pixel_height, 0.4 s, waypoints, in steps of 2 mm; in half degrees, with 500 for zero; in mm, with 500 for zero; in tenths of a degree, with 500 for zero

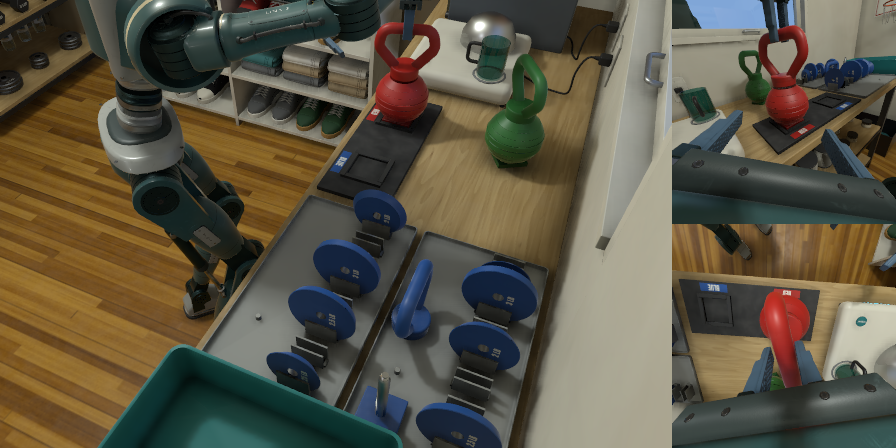R 163 616 1192, 0 100 0, 12 0 99, 31. L 63 740 1375, 51 9 -86, -82 35 -45, 110. Base. Camera 1712, 0 72 69, 100 0 0

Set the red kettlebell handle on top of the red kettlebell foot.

R391033552501499500469 L358039487 B500500500
